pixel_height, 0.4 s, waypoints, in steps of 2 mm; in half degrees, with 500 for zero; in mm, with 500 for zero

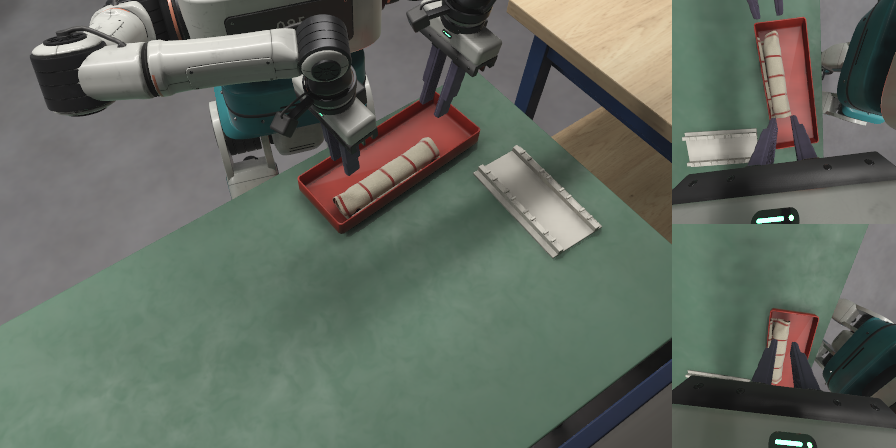R -23 756 584, 6 99 13, -61 -6 79, 25. L 127 757 698, -14 99 -2, -61 -7 79, 25. Camera 1763, -4 85 52, 100 5 0

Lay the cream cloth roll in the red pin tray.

R344158504500500500500 L434100504500500500500
